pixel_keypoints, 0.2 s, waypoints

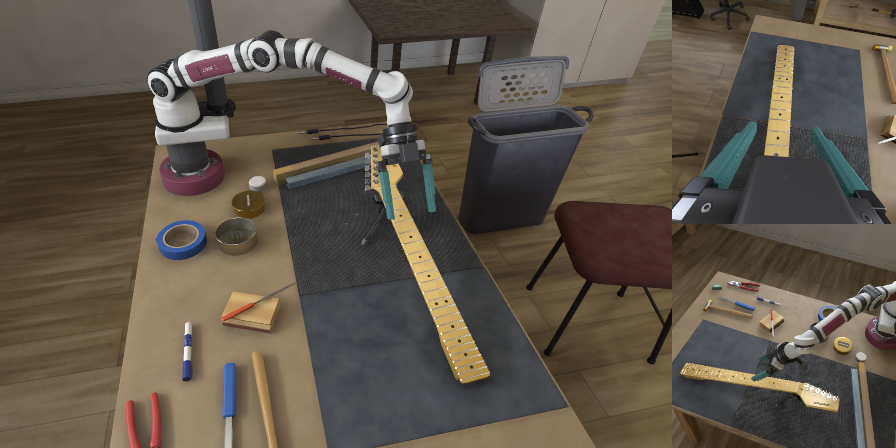R 155 -29 974, 15 98 12, -96 18 -21, 80. Camera 1637, 0 -75 -66

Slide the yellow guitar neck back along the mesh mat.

R559365485589448485543460485
